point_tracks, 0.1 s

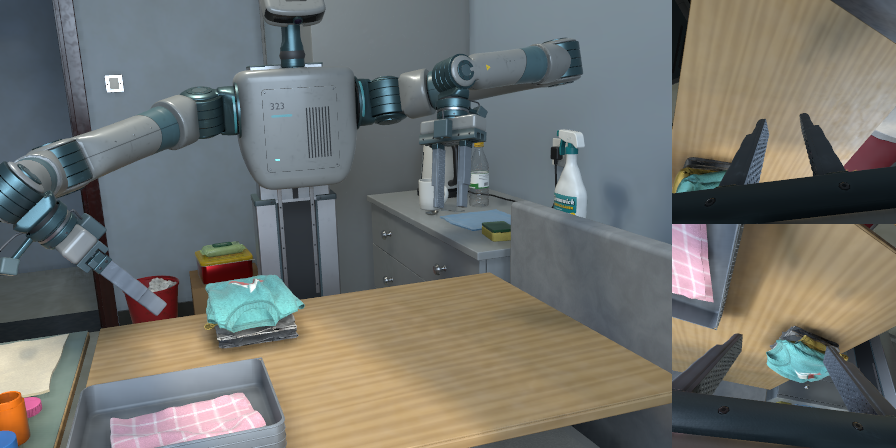R -316 117 1023, 56 62 54, -58 -17 80, 109. L 228 -45 1245, -4 100 -7, 73 -2 -68, 43. Base. Camera 478, -5 -97 -23
0: (85.1, 250.3, 0.958)
1: (155.9, 305.1, 0.972)
2: (129.8, 284.4, 1.075)
10: (451.0, 141.3, 1.253)
11: (463.0, 200.0, 1.224)
12: (435.9, 201.2, 1.266)
base: (0.000, 0.000, 0.000)

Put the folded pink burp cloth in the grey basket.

0: (87.4, 254.2, 0.963)
1: (160.9, 304.9, 0.984)
2: (128.4, 287.1, 1.081)
10: (451.1, 141.3, 1.253)
11: (463.0, 200.0, 1.224)
12: (436.0, 201.3, 1.266)
